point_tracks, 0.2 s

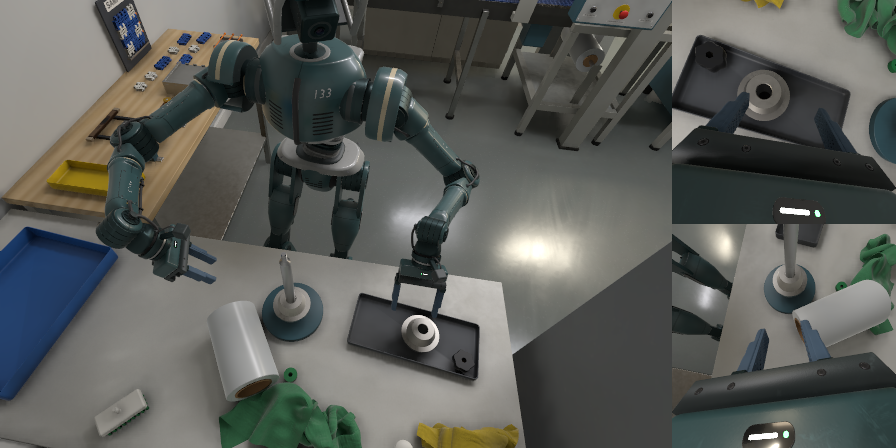R -291 104 807, 58 46 68, 21 72 -66, 46. L 199 214 889, -13 95 29, -99 -16 6, 92. Base. Camera 938, 3 -60 -80
0: (161.3, 246.5, 0.726)
1: (209.1, 256.9, 0.829)
2: (208.2, 279.9, 0.786)
10: (423.2, 264.1, 0.855)
11: (391.5, 303.4, 0.893)
12: (435.4, 311.0, 0.886)
base: (0.000, 0.000, 0.000)

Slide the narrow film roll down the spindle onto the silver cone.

0: (165.3, 249.2, 0.755)
1: (211.5, 262.7, 0.853)
2: (211.1, 282.7, 0.804)
10: (423.1, 264.0, 0.855)
11: (391.4, 303.4, 0.893)
12: (435.4, 311.0, 0.886)
